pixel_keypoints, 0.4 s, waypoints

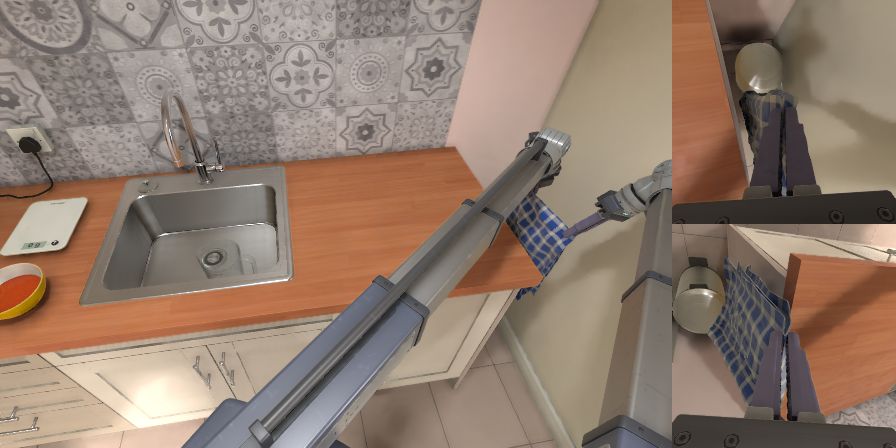R 599 24 921, -42 51 75, -90 -13 -42, 4. L 564 -96 1038, 29 37 88, 95 -25 -20, 3. Camera 1690, 0 -70 -72

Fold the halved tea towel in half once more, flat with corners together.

R768497539727532536720530533 L695440534691465532685468530
